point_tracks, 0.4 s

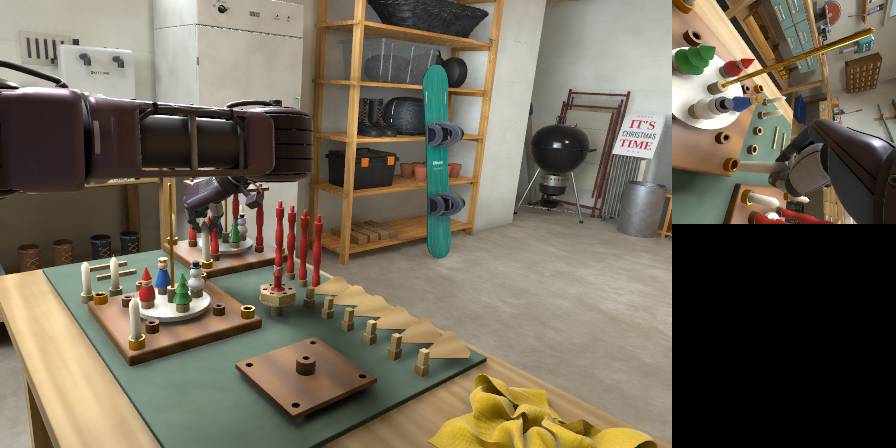R -253 7 962, -15 70 70, -98 0 -21, 3, tips 13 27 104, 14 48 106, 5 37 55, -9 35 49, -18 34 44. Base. Camera 422, 6 -96 -26
0: (200.2, 179.1, 0.877)
1: (209.1, 226.4, 0.964)
2: (196.6, 226.5, 0.959)
3: (0.013, 0.027, 0.104)
4: (0.014, 0.048, 0.106)
5: (0.005, 0.037, 0.055)
6: (-0.009, 0.035, 0.049)
7: (-0.018, 0.034, 0.044)
base: (0.000, 0.000, 0.000)

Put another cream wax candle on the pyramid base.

0: (227.9, 194.4, 0.816)
1: (238.0, 243.6, 0.903)
2: (226.7, 243.3, 0.901)
3: (0.013, 0.035, 0.102)
4: (0.015, 0.039, 0.103)
7: (-0.017, 0.034, 0.044)
